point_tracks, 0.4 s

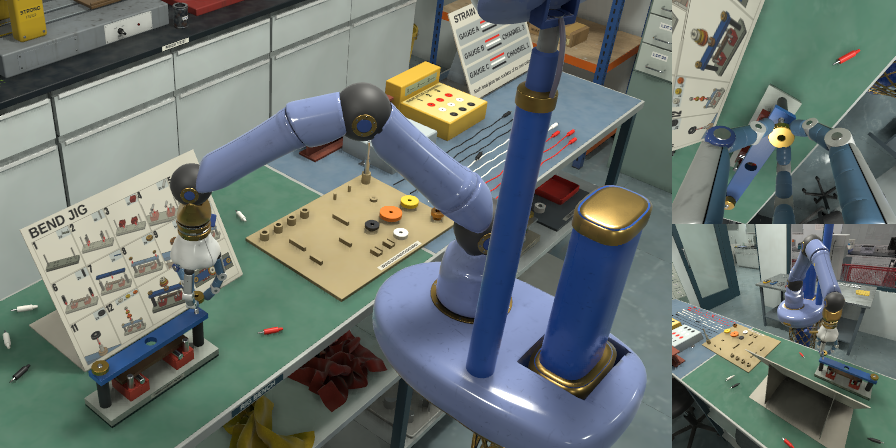R -264 135 1638, -5 81 58, 76 41 -51, 23, tips 0 -21 146, 14 8 147, -19 11 146. Base. Camera 1218, 5 -81 -58
0: (194.2, 243.8, 1.568)
1: (189.4, 288.8, 1.649)
2: (204.8, 299.0, 1.627)
3: (0.000, -0.021, 0.146)
4: (0.014, 0.008, 0.147)
5: (-0.019, 0.011, 0.146)
base: (0.000, 0.000, 0.000)

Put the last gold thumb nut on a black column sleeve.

0: (195.3, 246.1, 1.575)
1: (191.6, 293.4, 1.649)
2: (201.6, 300.1, 1.635)
3: (0.000, -0.007, 0.140)
4: (-0.004, -0.003, 0.136)
5: (-0.002, 0.001, 0.137)
